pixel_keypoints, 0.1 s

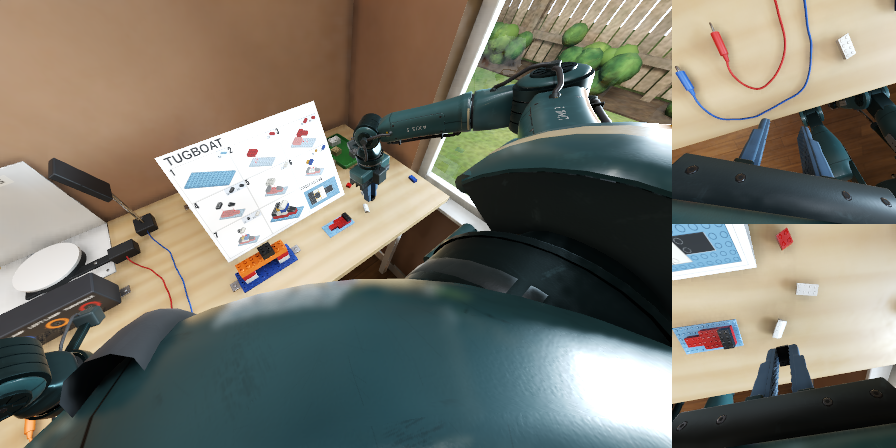R 104 -88 680, 13 59 79, 72 -61 33, 15. L -336 280 391, 2 60 80, 99 -9 5, 38. Base. Head -37 54. Camera 1350, 0 -59 -80

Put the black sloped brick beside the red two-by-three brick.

R526419469527468479530461475 L244735500 B500500500
